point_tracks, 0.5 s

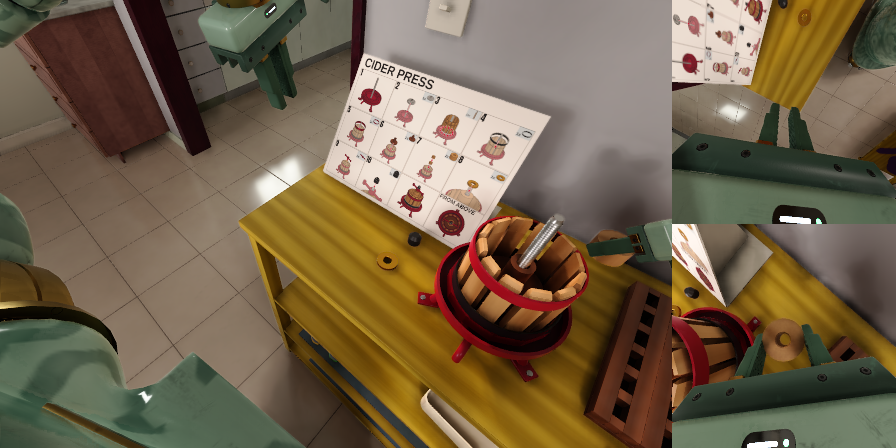R 433 34 492, -11 21 97, 98 -16 14, 49. L -71 -174 419, 14 48 87, -52 78 -35, 15. Base. Camera 1331, 0 -66 -75
0: (709.8, 231.3, 0.376)
1: (593.4, 248.8, 0.487)
2: (631.0, 241.4, 0.497)
10: (246.8, -8.7, 0.315)
11: (273.7, 100.5, 0.413)
12: (288.8, 83.9, 0.425)
base: (0.000, 0.000, 0.000)

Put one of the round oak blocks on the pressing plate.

0: (783.5, 187.1, 0.285)
1: (619.4, 226.9, 0.390)
2: (649.4, 212.7, 0.407)
10: (246.7, -9.1, 0.315)
11: (273.7, 100.3, 0.413)
12: (288.8, 83.7, 0.425)
